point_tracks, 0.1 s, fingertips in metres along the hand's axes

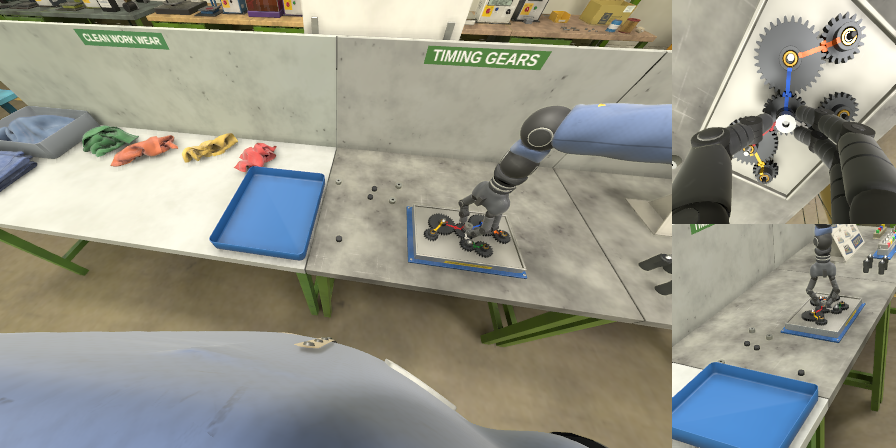R 464 0 779, 1 59 81, 36 76 -55, 28, tips 0 -26 177, 15 25 178, -15 25 178. Base. Camera 711, -1 -58 -81
0: (487.3, 199.8, 0.682)
1: (463.8, 217.8, 0.792)
2: (473.4, 228.3, 0.766)
3 thumb: (0.000, -0.026, 0.177)
4 index: (0.015, 0.025, 0.178)
5 middle: (-0.015, 0.025, 0.178)
base: (0.000, 0.000, 0.000)

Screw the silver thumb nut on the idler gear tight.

0: (487.3, 199.9, 0.681)
1: (462.0, 219.0, 0.789)
2: (475.1, 227.1, 0.768)
